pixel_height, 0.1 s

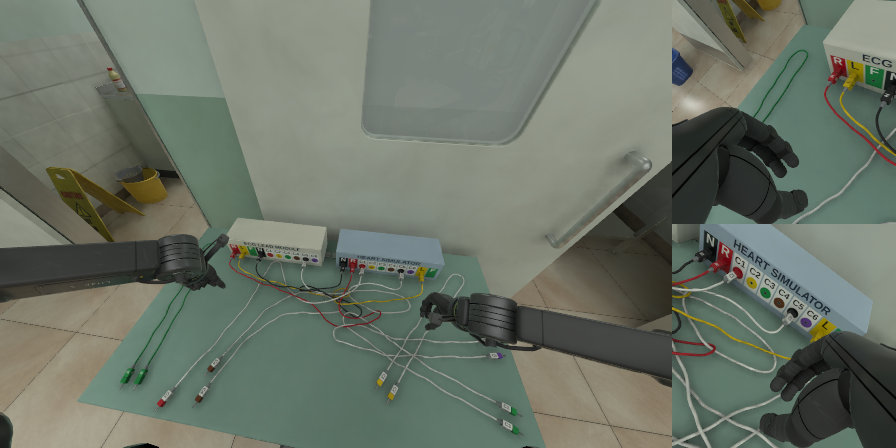R 227 566 223, -20 97 -16, 11 18 98, 19, tips 13 23 105, 19 55 105, 5 55 106, -9 33 56, -18 33 50. L -307 522 301, 30 95 1, 83 -26 -49, 19, tips 12 -23 104, 20 -55 105, 5 -55 105, -8 -34 55, -18 -32 50. Base. Camera 695, 0 71 70, 100 0 0

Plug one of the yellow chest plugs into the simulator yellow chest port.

R418329118504473501500t500500500i500500500m500500500r500500500l500500500 L217282173500500500501t500500500i500500500m500500501r500500499l500500500 B500500500
